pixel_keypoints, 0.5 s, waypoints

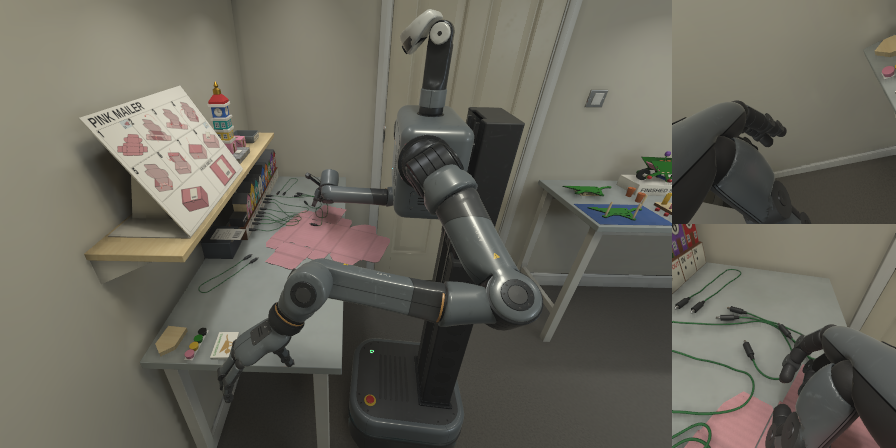R -97 -95 1511, -46 72 52, 30 -43 85, 12, tips 17 27 107, 26 66 109, 6 44 75, -13 40 66. L -150 286 634, 0 86 51, 94 -18 30, 96, tips 17 13 122, 29 -106 123, 6 -107 125, -18 -107 121. Base. Camera 743, 0 -86 -51

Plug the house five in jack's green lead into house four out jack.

R481436514473462536476461524t500500500i500499500m500500500r500500500 L415652500 B500500500
